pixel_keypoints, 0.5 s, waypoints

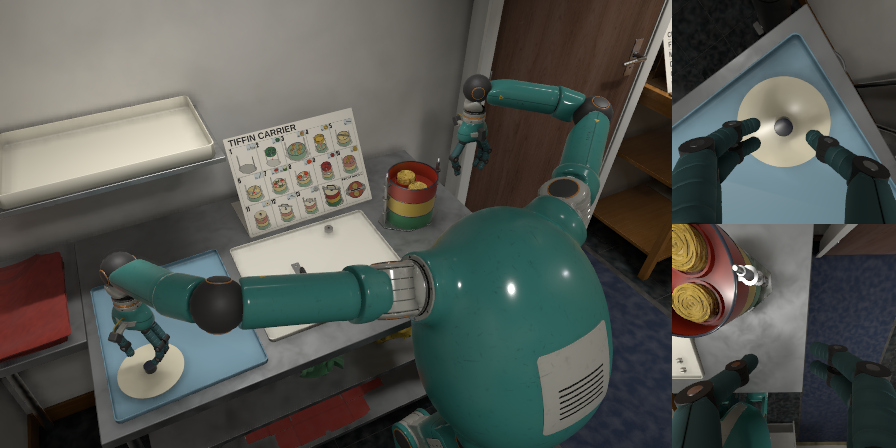R 380 -164 1486, 5 81 59, 88 -31 35, 56, tips 0 -37 146, 12 36 147, -12 36 147. L -431 289 1158, 0 85 53, -98 -11 17, 49, tips 0 33 145, 12 -34 146, -12 -33 146. Base. Camera 1844, -1 -76 -65

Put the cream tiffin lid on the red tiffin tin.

R675366507656426510678414510t500501500i500500500m500500500 L299625512298685506322687513t500494499i500506500m500506500 B500500500
